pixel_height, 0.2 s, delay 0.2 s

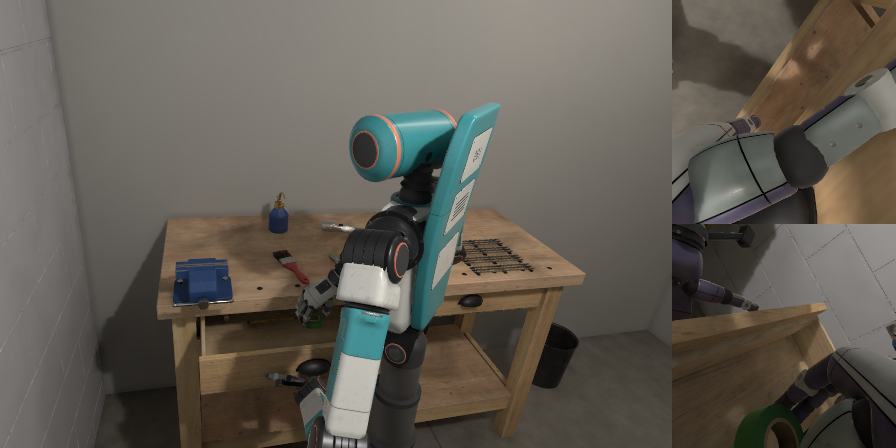R 1 848 1172, -17 97 17, -81 -4 -58, 55, tips 14 10 123, 22 79 123, 5 80 123, -13 71 120, -28 72 107. L 0 941 1072, 0 -11 99, 0 -99 -11, 53, tips 122 -17 43, 27 -141 92, 6 -29 87, -10 -27 86, -38 -120 81. Camera 967, 3 41 91, 100 -8 0

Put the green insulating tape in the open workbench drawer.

R311338044500500500485t500512497i498484498m500496500r500499500 L309366025500501500500t500500499i500501500r502503494l500500500
